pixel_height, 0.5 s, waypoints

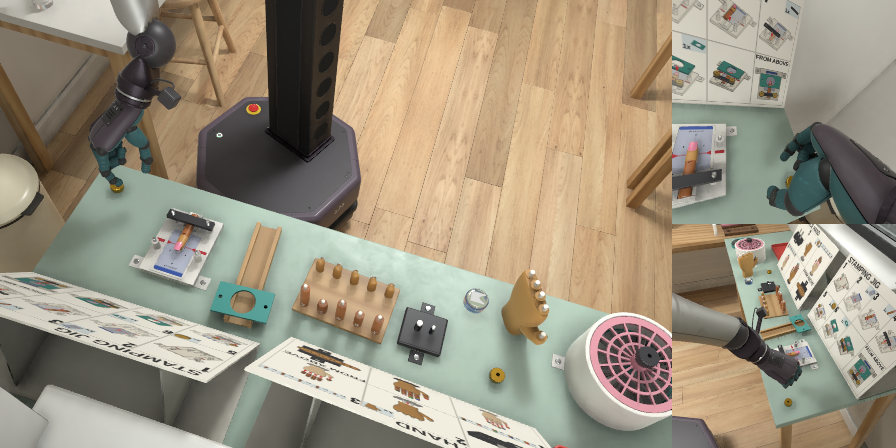R -306 857 630, 12 98 -17, -80 -1 -60, 24, tips 15 18 124, 16 70 125, 6 43 73, -10 40 65, -21 40 59. Base. Camera 942, 6 84 53, 100 -7 0

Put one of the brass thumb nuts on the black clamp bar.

R111170063517455517501t500501500i500504500m500500500r500500500l500500501
